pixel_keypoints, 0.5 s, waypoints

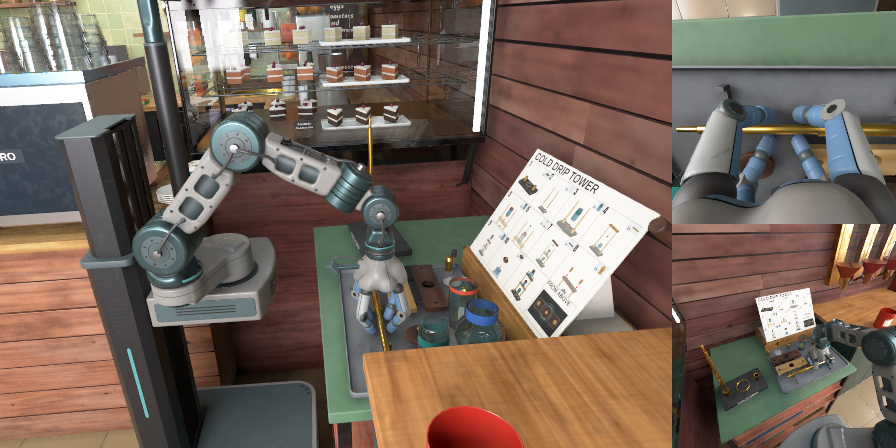R 95 206 1001, 4 91 40, 68 -32 66, 39, tips 0 -29 157, 29 0 157, 0 29 157, -29 0 157. Camera 625, -4 -91 -41

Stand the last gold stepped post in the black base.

R543568500536647505549633495t500509500i493500500m500492500r508500500
